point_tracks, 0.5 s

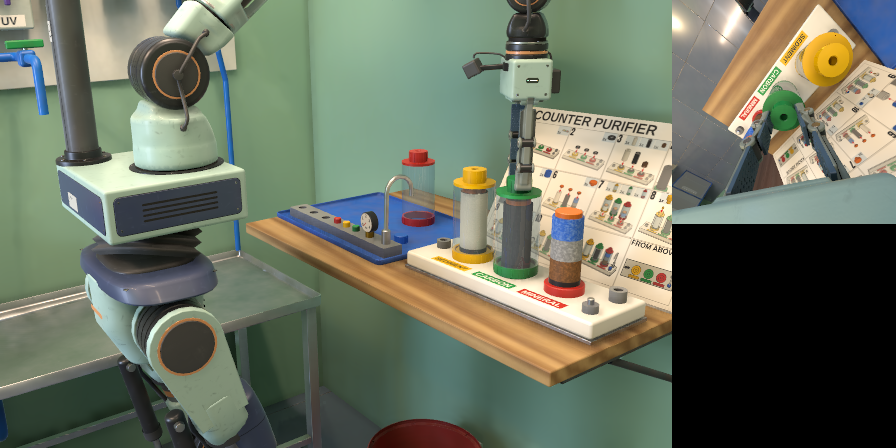R 296 -82 1166, 2 96 29, 2 -29 96, 38. Base. Camera 479, -3 -96 -29
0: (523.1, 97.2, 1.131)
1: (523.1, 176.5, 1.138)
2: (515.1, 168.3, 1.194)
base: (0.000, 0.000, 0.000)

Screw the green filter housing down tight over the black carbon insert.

0: (522.3, 96.5, 1.132)
1: (523.4, 176.5, 1.132)
2: (513.6, 167.2, 1.199)
